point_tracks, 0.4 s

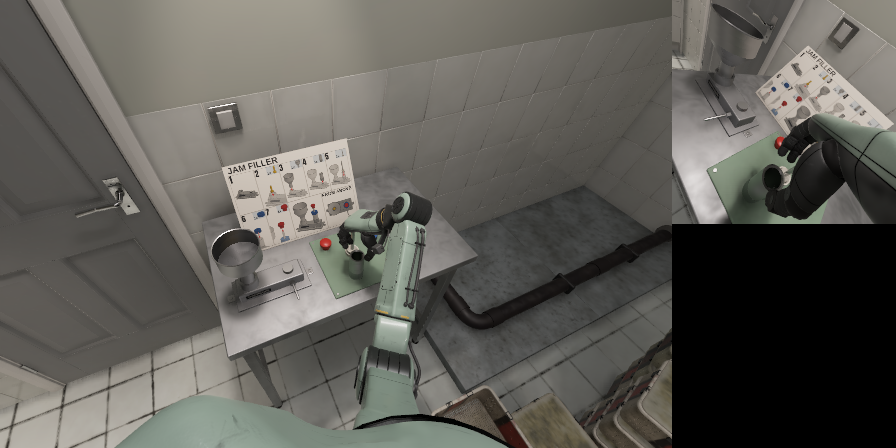R 63 73 896, 0 67 74, -73 -50 45, 55, tips 19 19 149, 30 93 150, 8 94 150, -13 48 80. Base. Head 45 48. Camera 853, 0 -67 -74
0: (359.1, 220.2, 0.807)
1: (366.8, 255.2, 0.879)
2: (347.0, 241.2, 0.913)
3: (0.019, 0.019, 0.149)
4: (0.030, 0.093, 0.150)
5: (0.008, 0.094, 0.150)
6: (-0.013, 0.048, 0.080)
base: (0.000, 0.000, 0.000)
head: (0.779, 0.837)

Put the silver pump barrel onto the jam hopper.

0: (358.1, 228.3, 0.830)
1: (365.8, 261.8, 0.902)
2: (346.3, 248.0, 0.936)
3: (0.020, 0.019, 0.148)
5: (0.008, 0.094, 0.149)
6: (-0.013, 0.048, 0.079)
head: (0.777, 0.837)
